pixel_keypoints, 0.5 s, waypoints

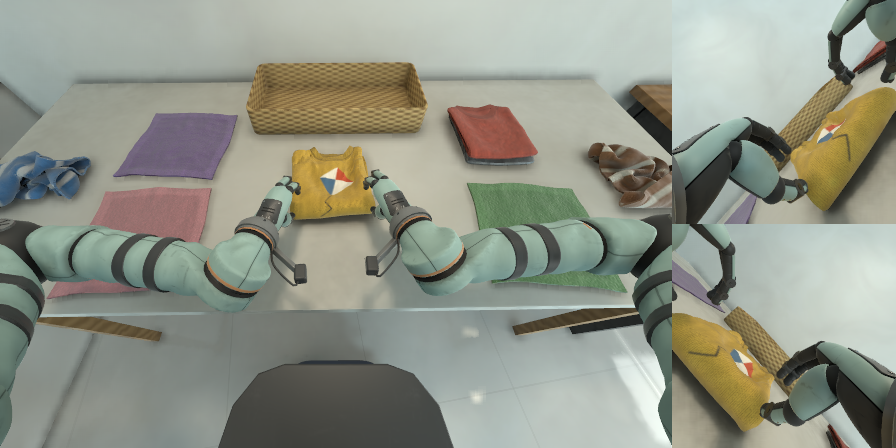R 71 -52 487, -17 -6 98, -23 -97 -10, 34, tips 13 16 105, 17 63 105, 3 63 105. L -85 -40 479, 11 -8 99, -16 98 9, 35, tips 13 -16 104, 18 -63 105, 3 -63 105. Base. Head 0 45. Camera 468, 0 -51 -86

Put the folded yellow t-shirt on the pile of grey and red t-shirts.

R551481610531492585527456578t500500500i500501500m500500500 L442493612460497586463464580t500500500i500501500m500499500 B500500500 E501500
